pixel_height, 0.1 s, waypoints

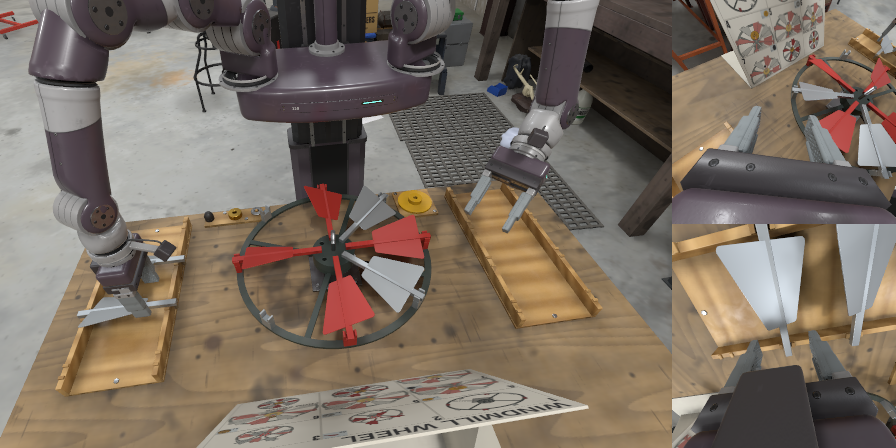R -379 591 401, 0 100 1, -14 -1 99, 68. L 273 474 483, -52 62 -59, -75 0 66, 62. Base. Camera 672, -1 71 70, 100 2 0

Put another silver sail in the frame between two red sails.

R145293079500500500501 L488215197500500500500 B500500500
